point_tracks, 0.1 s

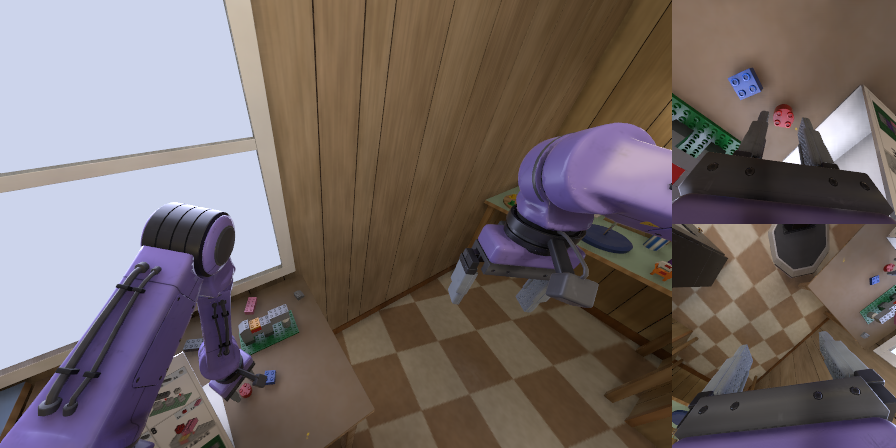R 242 113 350, 0 79 62, -99 -8 10, 94. L -262 457 630, 0 79 61, -48 54 -70, 43. Base. Camera 793, 0 -79 -61
0: (530.9, 237.8, 0.277)
1: (529.0, 299.4, 0.345)
2: (451.5, 291.1, 0.356)
10: (229.6, 369.0, 0.556)
11: (233.1, 397.7, 0.608)
12: (250.2, 374.4, 0.651)
base: (0.000, 0.000, 0.000)

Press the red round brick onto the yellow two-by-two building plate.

0: (530.6, 237.7, 0.277)
1: (528.8, 299.2, 0.345)
2: (451.4, 291.0, 0.357)
10: (230.3, 369.7, 0.559)
11: (233.7, 398.2, 0.611)
12: (250.6, 375.0, 0.655)
